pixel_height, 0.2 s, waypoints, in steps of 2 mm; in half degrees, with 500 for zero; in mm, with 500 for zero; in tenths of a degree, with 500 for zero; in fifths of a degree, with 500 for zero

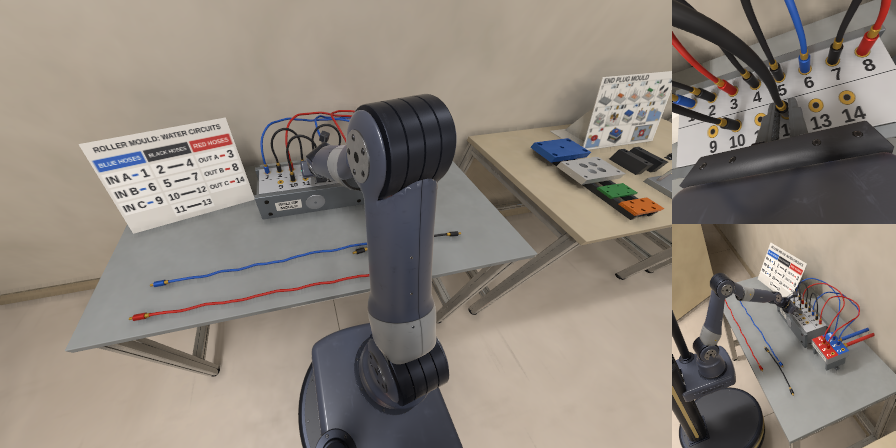R -65 488 639, -15 69 70, 98 0 21, 15. Base. Head -11 50. Camera 1425, 0 77 64, 100 0 0

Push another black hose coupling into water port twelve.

R317175458499500500485 B500500500
